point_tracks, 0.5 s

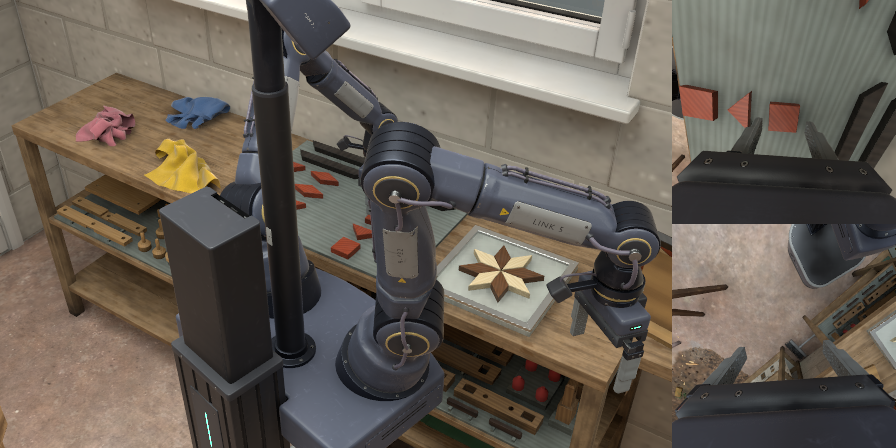R 388 193 1186, 2 80 59, -29 -57 77, 110. L 100 -52 1926, 3 80 60, 50 -53 69, 61. Base. Camera 1174, -3 -80 -60
0: (613.6, 292.5, 1.114)
1: (623.3, 385.7, 1.135)
2: (575.6, 324.5, 1.236)
10: (377.2, 158.8, 1.855)
11: (384.6, 192.9, 1.954)
12: (369.0, 210.2, 1.898)
base: (0.000, 0.000, 0.000)

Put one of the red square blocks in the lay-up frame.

0: (613.7, 292.4, 1.114)
1: (623.4, 385.6, 1.135)
2: (575.6, 324.5, 1.236)
10: (377.6, 169.3, 1.869)
11: (385.0, 202.7, 1.968)
12: (369.5, 220.1, 1.913)
base: (0.000, 0.000, -0.001)
